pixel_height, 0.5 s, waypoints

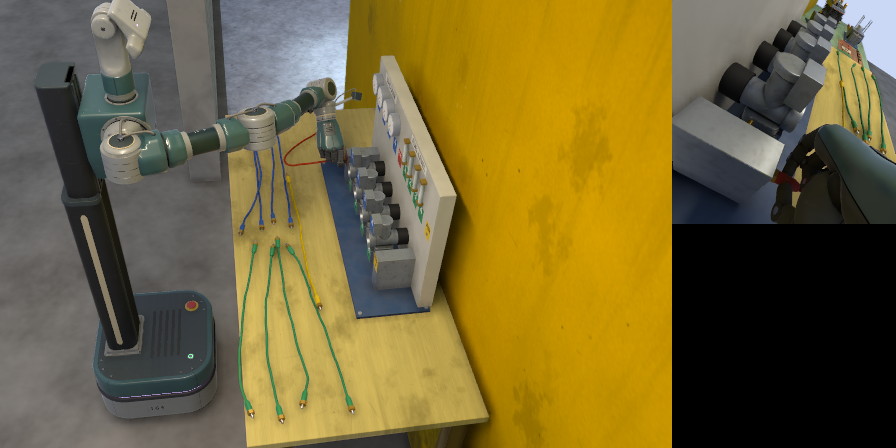R 65 1218 1584, 15 99 3, 15 0 -99, 0, tips 17 39 105, 18 60 108, 6 45 62, -10 43 56, -22 42 51. Base. Camera 1295, 3 68 73, 100 -5 0

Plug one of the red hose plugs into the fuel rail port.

R338162078500500500500t503519488i504480487m500500500r500500500l500500500 B500500500
